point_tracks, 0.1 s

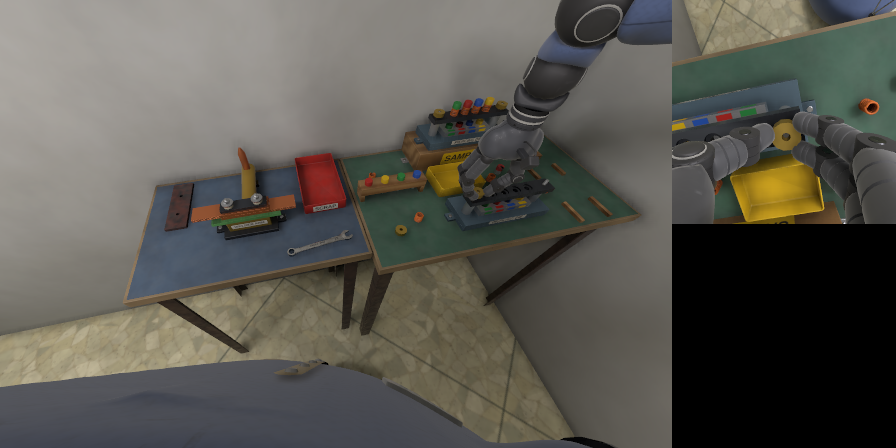R 352 -84 616, 1 60 80, -100 -3 4, 16, tips 0 -21 176, 15 17 177, -15 19 177. Base. Camera 555, -1 -60 -80
0: (505.7, 146.8, 0.520)
1: (487.4, 188.5, 0.616)
2: (472.2, 188.1, 0.617)
3: (0.000, -0.021, 0.176)
4: (0.015, 0.017, 0.177)
5: (-0.015, 0.019, 0.177)
base: (0.000, 0.000, 0.000)

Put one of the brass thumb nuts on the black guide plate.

0: (504.5, 148.0, 0.522)
1: (483.4, 190.6, 0.615)
2: (474.0, 187.7, 0.621)
3: (0.000, -0.008, 0.171)
4: (0.015, 0.010, 0.175)
5: (-0.015, 0.011, 0.174)
